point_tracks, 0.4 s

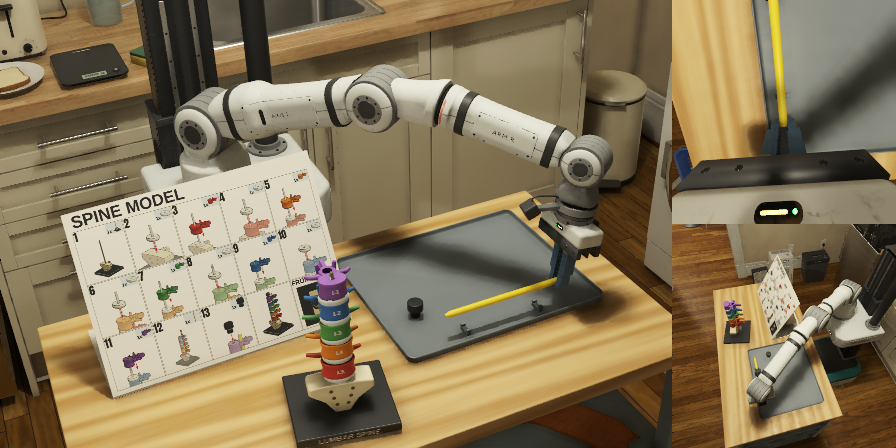R 381 93 1656, -8 86 50, -39 -49 78, 10. Base. Camera 1893, -6 -84 -54
0: (572.4, 216.5, 1.596)
1: (563.1, 282.0, 1.645)
2: (553.2, 272.8, 1.668)
base: (0.000, 0.000, 0.000)

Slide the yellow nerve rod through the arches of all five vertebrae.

0: (550.0, 175.1, 1.520)
1: (545.7, 238.4, 1.586)
2: (539.4, 231.5, 1.601)
